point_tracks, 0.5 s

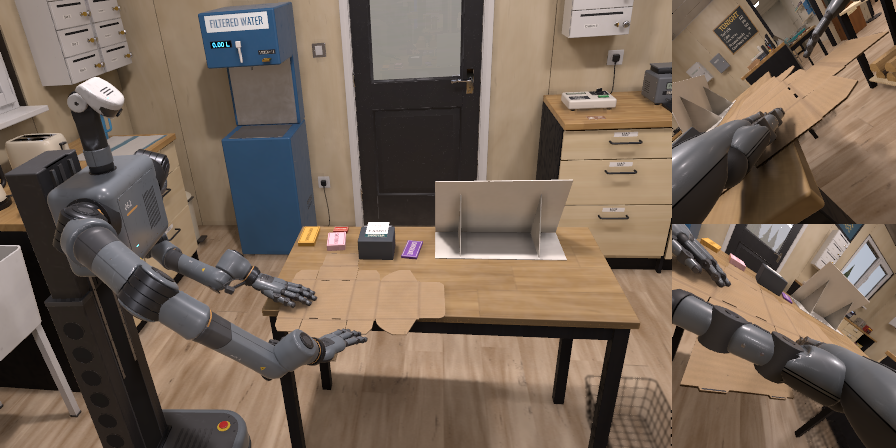R -8 368 1378, 17 77 61, 60 -58 56, 96, tips 124 1 32, 33 143 96, 6 153 101, -22 144 97. L -164 273 1643, 29 87 40, -95 21 24, 29, tips 58 -104 74, 33 -143 95, 6 -155 98, -22 -145 96. Base. Camera 1725, -8 -89 -44
0: (323.2, 334.2, 1.305)
1: (318.2, 380.1, 1.346)
2: (344.8, 348.0, 1.411)
3: (0.124, 0.001, 0.032)
4: (0.033, 0.143, 0.096)
5: (0.006, 0.153, 0.101)
6: (-0.022, 0.144, 0.097)
10: (269.1, 278.8, 1.596)
11: (275.1, 311.9, 1.649)
12: (289.6, 309.3, 1.637)
13: (0.058, -0.104, 0.074)
14: (0.033, -0.143, 0.095)
15: (0.006, -0.155, 0.098)
16: (-0.022, -0.145, 0.096)
base: (0.000, 0.000, 0.000)

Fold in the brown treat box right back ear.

0: (338.7, 342.8, 1.320)
1: (333.1, 387.9, 1.361)
2: (359.4, 356.0, 1.425)
3: (0.124, 0.000, 0.031)
6: (-0.022, 0.144, 0.098)
10: (270.4, 281.4, 1.600)
11: (275.8, 314.3, 1.654)
12: (289.6, 312.1, 1.643)
13: (0.058, -0.103, 0.074)
14: (0.033, -0.142, 0.097)
15: (0.006, -0.150, 0.105)
16: (-0.022, -0.144, 0.097)
